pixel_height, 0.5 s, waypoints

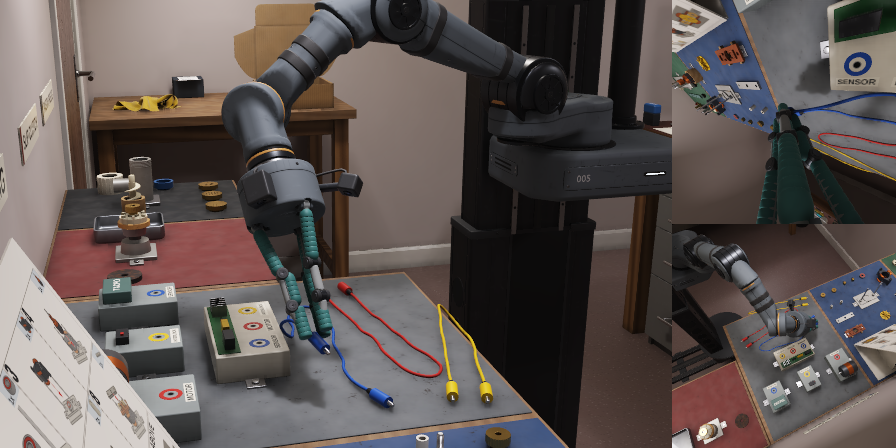R -25 398 917, 27 75 -61, -57 63 53, 15. Base. Camera 487, 0 29 96, 100 1 0

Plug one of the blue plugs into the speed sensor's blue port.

R246265130531488561485 B500500500
